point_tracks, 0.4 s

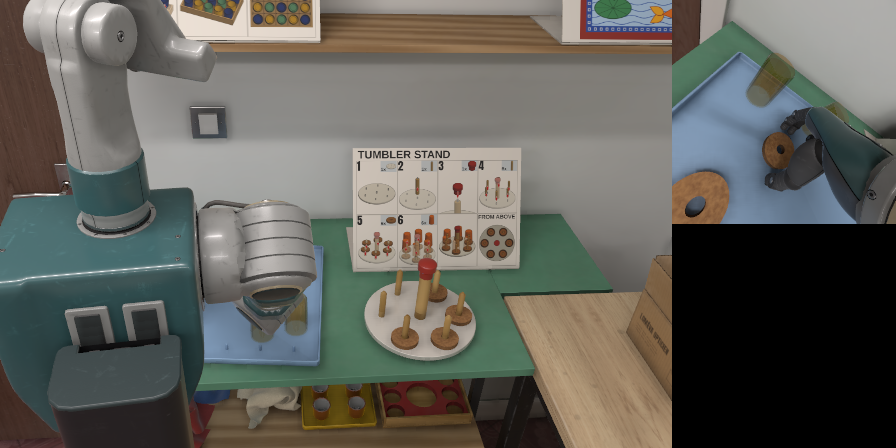R -341 125 1478, -2 83 55, 10 -55 83, 74, tips 15 2 124, 24 91 125, 7 91 125, -10 40 66, -22 40 59. Base. Camera 1867, 4 -83 -56
0: (184.5, 233.9, 1.412)
1: (184.5, 288.5, 1.439)
2: (196.0, 263.8, 1.517)
3: (0.015, 0.002, 0.124)
4: (0.024, 0.091, 0.125)
5: (0.007, 0.091, 0.125)
6: (-0.010, 0.040, 0.066)
7: (-0.022, 0.040, 0.059)
base: (0.000, 0.000, 0.000)

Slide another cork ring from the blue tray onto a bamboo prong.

0: (184.3, 234.0, 1.413)
1: (184.9, 287.2, 1.444)
2: (195.2, 265.1, 1.514)
3: (0.015, 0.008, 0.124)
4: (0.024, 0.085, 0.125)
5: (0.006, 0.086, 0.125)
7: (-0.021, 0.040, 0.059)
